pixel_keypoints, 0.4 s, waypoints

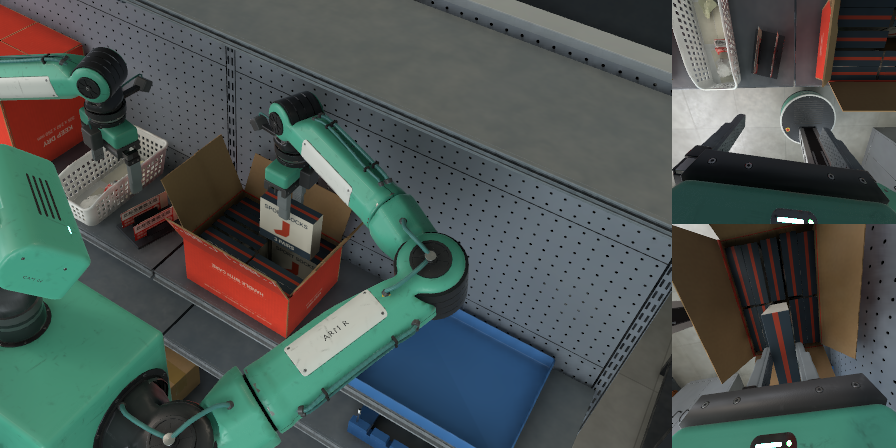R -84 -33 1336, -9 70 71, 54 -57 62, 33. L -408 -101 1332, -9 70 71, 72 54 -44, 110. Base. Camera 1182, 9 -70 -71

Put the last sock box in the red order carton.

R457450541447528540462506537 L272340500 B500500500
